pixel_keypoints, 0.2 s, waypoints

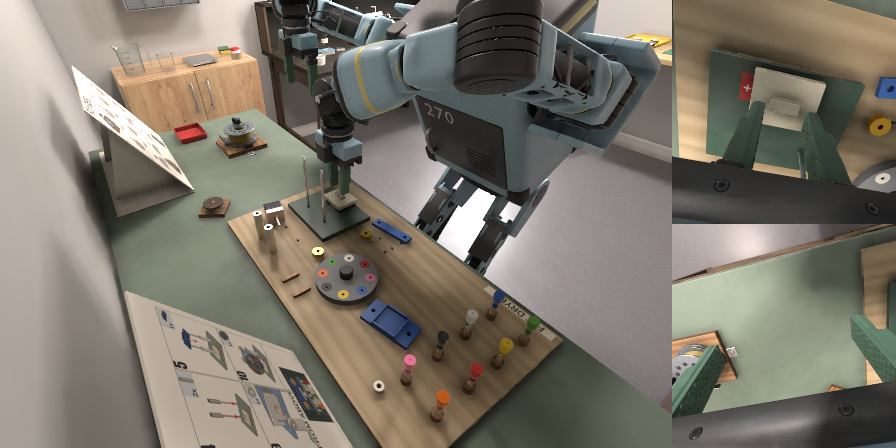R -90 -367 899, 3 77 64, 55 52 -65, 110. L 7 -91 795, 3 77 64, 56 52 -65, 34. Base. Camera 522, -3 -77 -64

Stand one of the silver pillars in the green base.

R460213500 L498335451507421455494407457 B500500500
